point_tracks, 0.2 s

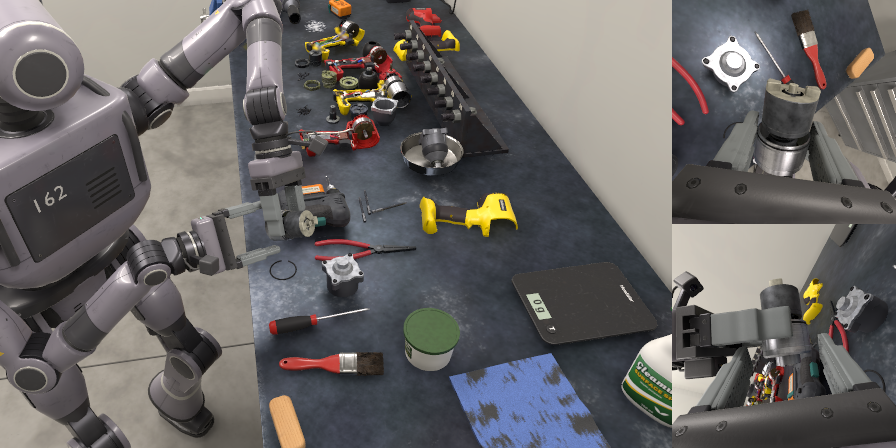R -124 7 1068, 88 -28 39, 22 96 19, 73. L -86 0 1066, 17 96 21, -53 26 -81, 55. Camera 876, 0 -74 -67
0: (200.2, 246.6, 1.021)
1: (258.8, 201.5, 1.059)
2: (271.4, 251.6, 1.077)
10: (273.7, 156.7, 1.041)
11: (273.5, 229.0, 1.036)
12: (298.7, 217.8, 1.096)

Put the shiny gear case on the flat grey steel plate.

0: (179.1, 249.3, 1.004)
1: (239.7, 203.8, 1.042)
2: (252.5, 254.8, 1.060)
10: (276.8, 151.5, 1.050)
11: (277.8, 222.0, 1.054)
12: (298.5, 213.1, 1.101)
